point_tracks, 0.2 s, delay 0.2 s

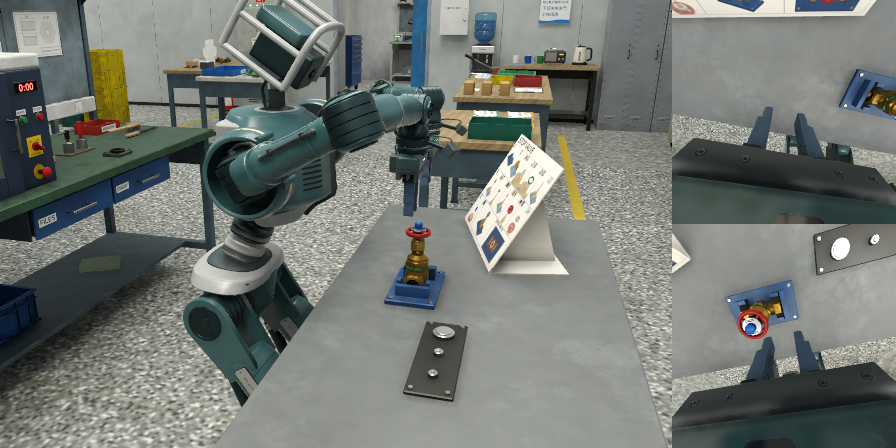R 157 -34 1330, 0 95 32, -29 31 -91, 29. L 233 -116 1639, 0 94 33, -29 31 -91, 32. Base. Camera 1434, -1 -95 -32
0: (411.5, 151.1, 1.291)
1: (411.3, 203.6, 1.352)
2: (407.2, 210.2, 1.308)
10: (426.5, 133.0, 1.599)
11: (422.8, 181.2, 1.615)
12: (426.0, 176.2, 1.662)
base: (0.000, 0.000, 0.000)

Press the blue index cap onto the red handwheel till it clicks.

0: (398.1, 152.1, 1.227)
1: (398.1, 207.3, 1.288)
2: (393.3, 214.3, 1.243)
10: (426.5, 133.0, 1.599)
11: (422.9, 181.1, 1.615)
12: (426.0, 176.1, 1.662)
